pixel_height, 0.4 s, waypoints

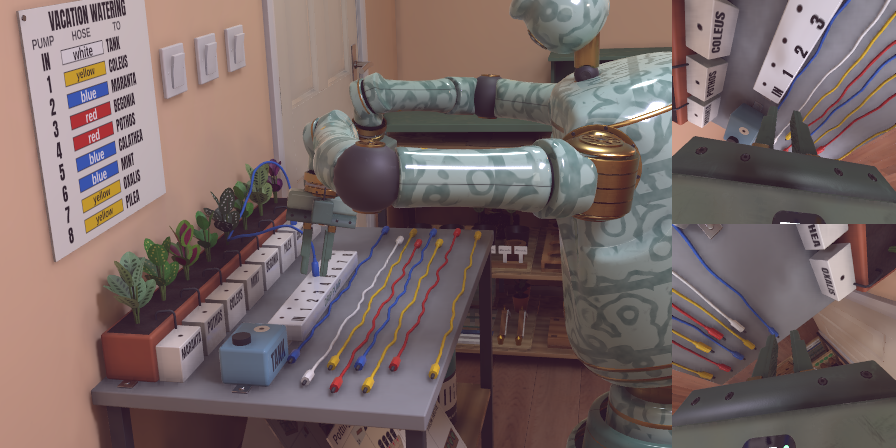R 31 508 1940, -9 94 34, -79 -27 55, 19. L -65 518 1473, -19 97 -15, 98 19 1, 20. Base. Camera 632, -2 29 96, 100 6 0

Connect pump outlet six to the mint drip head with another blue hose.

R377211061527471458500 L304307060455522487500 B500500500
